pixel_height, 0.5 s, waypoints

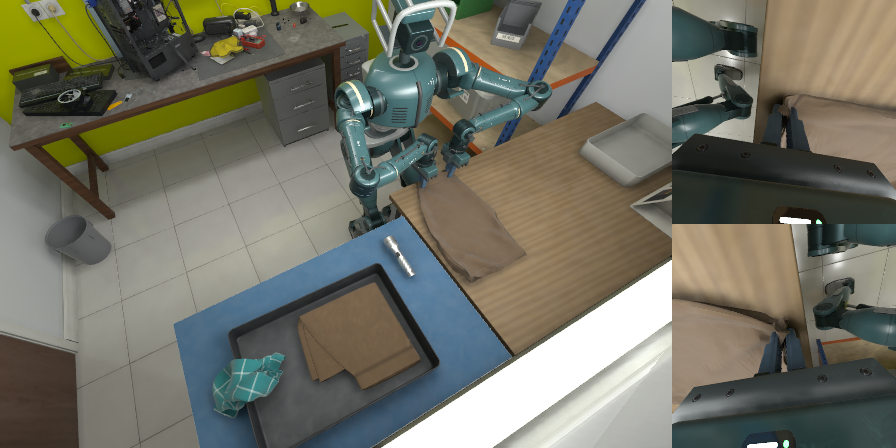R 308 1002 835, 10 99 -5, -44 9 89, 8. L 427 1003 889, -3 99 -11, 44 -9 -89, 8. Base. Camera 1021, -4 84 54, 100 4 0

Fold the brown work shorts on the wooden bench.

R423176058501500501496 L451165058501500500496 B500500500
